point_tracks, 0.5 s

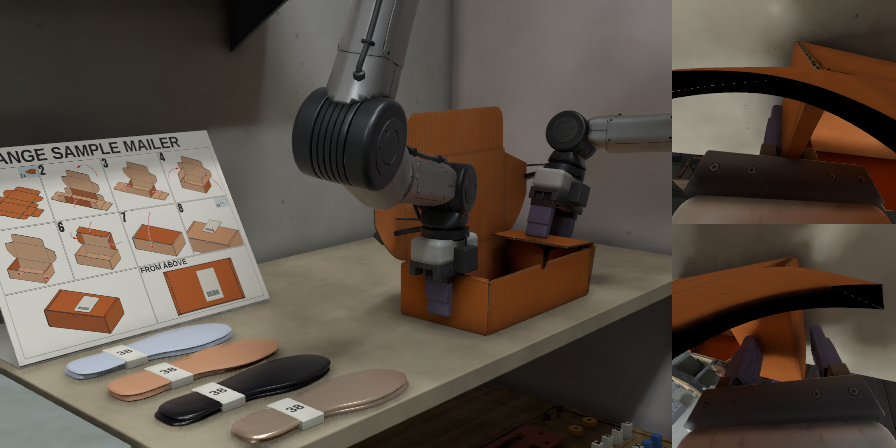R 355 19 1453, -26 96 -9, 65 24 72, 60. L 156 118 1262, 1 98 19, 70 -14 70, 9. Base. Camera 1193, -1 -98 -20
0: (564.2, 165.6, 1.463)
1: (535.5, 228.4, 1.424)
2: (558.0, 239.6, 1.482)
10: (444.1, 223.0, 1.239)
11: (448.6, 302.0, 1.272)
12: (436.5, 306.2, 1.252)
base: (0.000, 0.000, 0.000)

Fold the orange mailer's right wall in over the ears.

0: (542.7, 180.8, 1.420)
1: (531.1, 255.1, 1.425)
2: (548.4, 249.6, 1.463)
10: (444.0, 228.6, 1.240)
11: (446.8, 307.9, 1.271)
12: (438.4, 310.9, 1.256)
